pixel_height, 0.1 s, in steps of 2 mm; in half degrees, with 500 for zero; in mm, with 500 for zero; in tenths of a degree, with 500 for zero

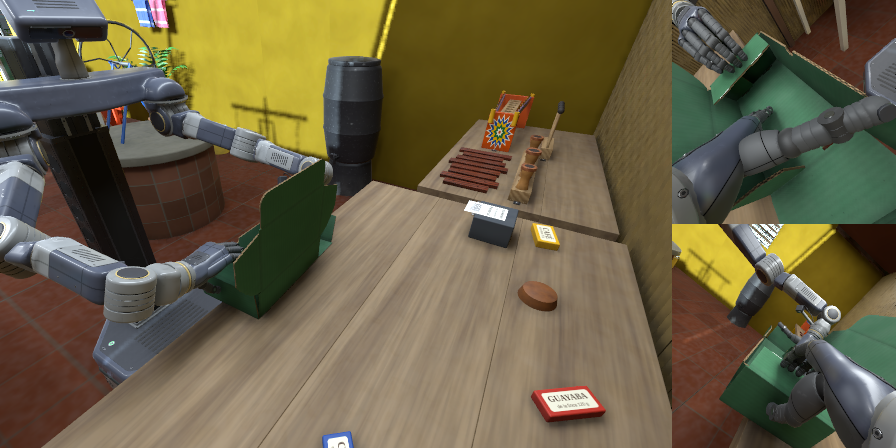R -241 480 547, 20 87 45, 35 -49 80, 58, tips 15 11 124, 21 84 125, 5 85 125, -13 83 121, -28 85 109. L -100 547 703, 11 98 13, 56 -17 81, 96, tips 122 -1 31, 27 -144 96, 4 -155 100, -18 -148 94, -38 -125 84. Base. Camera 1334, 1 53 85, 100 -1 0

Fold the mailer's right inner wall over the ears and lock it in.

R224273426500500500499t500501500i500499501m500499501r500500500l500500500 L297257388507497497500t500500500i500497496m493515515r500501502l500500500
